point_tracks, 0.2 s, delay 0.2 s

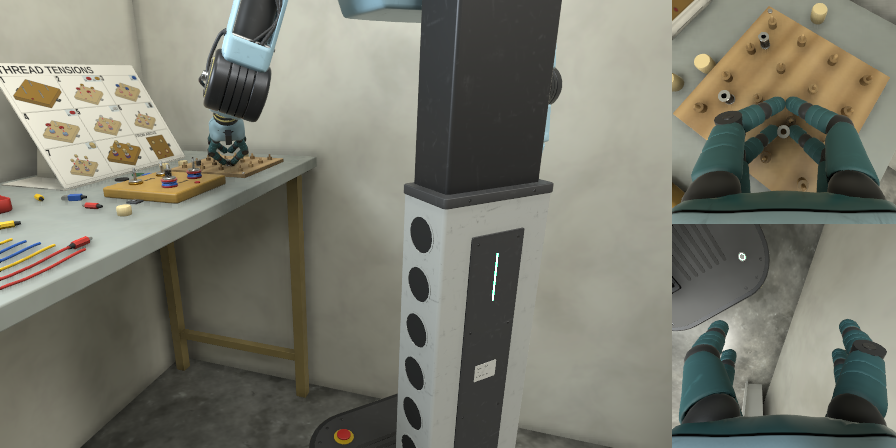R 363 191 1155, -7 86 50, 0 -50 87, 112, tips 19 -66 131, 19 66 131, -19 66 131, -19 -66 131. L -279 -178 1173, -17 53 83, 96 -10 26, 0, tips 19 9 129, 19 -7 129, -19 -14 130, -19 13 130. Base. Camera 1076, -1 -95 -31
0: (489.0, 259.1, 1.095)
1: (485.0, 315.5, 1.098)
2: (471.1, 282.1, 1.212)
3: (0.019, -0.066, 0.131)
4: (0.019, 0.066, 0.131)
5: (-0.019, 0.066, 0.131)
6: (-0.019, -0.066, 0.131)
10: (225.5, 120.3, 1.073)
11: (231.0, 153.6, 1.175)
12: (223.1, 154.1, 1.170)
13: (0.019, 0.009, 0.129)
14: (0.019, -0.007, 0.129)
15: (-0.019, -0.014, 0.130)
16: (-0.019, 0.013, 0.130)
base: (0.000, 0.000, 0.000)

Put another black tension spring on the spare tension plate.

0: (489.0, 259.1, 1.096)
1: (484.9, 315.5, 1.098)
2: (471.1, 282.1, 1.212)
10: (220.9, 98.6, 1.040)
11: (227.9, 134.8, 1.143)
12: (215.9, 135.5, 1.134)
13: (0.019, 0.013, 0.131)
14: (0.019, -0.013, 0.132)
15: (-0.019, -0.013, 0.131)
16: (-0.019, 0.013, 0.131)
